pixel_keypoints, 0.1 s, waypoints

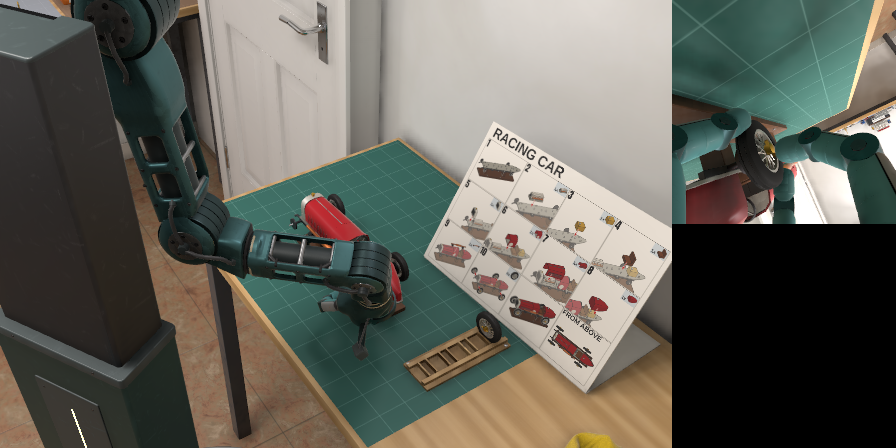R 1 127 1338, -41 7 91, -72 -64 -27, 36, tips 0 -38 152, 2 1 140, -33 19 152. Base. Camera 997, -2 -78 -62

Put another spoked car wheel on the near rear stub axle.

R533605502511614500495592503t500531488i500500500m537479481
